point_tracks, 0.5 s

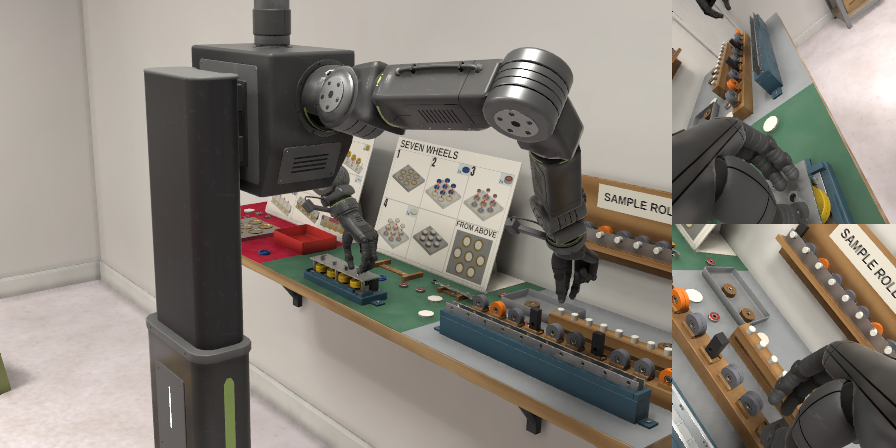R 394 120 1414, 0 96 26, 60 -21 77, 16, tips 12 25 104, 20 54 105, 5 54 106, -8 33 55, -18 33 50. L 47 93 1795, -3 96 26, -76 -19 62, 18, tips 13 -24 104, 20 -54 105, 5 -54 105, -8 -34 55, -18 -33 50. Base. Camera 640, 1 -96 -27
0: (569.8, 225.5, 1.382)
1: (560.1, 295.8, 1.400)
2: (568.3, 290.0, 1.428)
3: (0.012, 0.025, 0.104)
4: (0.020, 0.054, 0.105)
5: (0.005, 0.054, 0.106)
6: (-0.008, 0.033, 0.055)
7: (-0.018, 0.033, 0.050)
10: (358.4, 212.2, 1.764)
11: (349.7, 263.5, 1.807)
12: (363.1, 267.4, 1.784)
13: (0.013, -0.024, 0.104)
14: (0.020, -0.054, 0.105)
15: (0.005, -0.054, 0.105)
16: (-0.008, -0.034, 0.055)
17: (-0.018, -0.033, 0.050)
base: (0.000, 0.000, 0.000)

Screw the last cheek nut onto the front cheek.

0: (569.6, 225.3, 1.382)
1: (559.9, 295.6, 1.400)
2: (568.1, 289.8, 1.428)
10: (357.8, 214.3, 1.768)
11: (348.6, 267.1, 1.801)
12: (365.7, 267.6, 1.798)
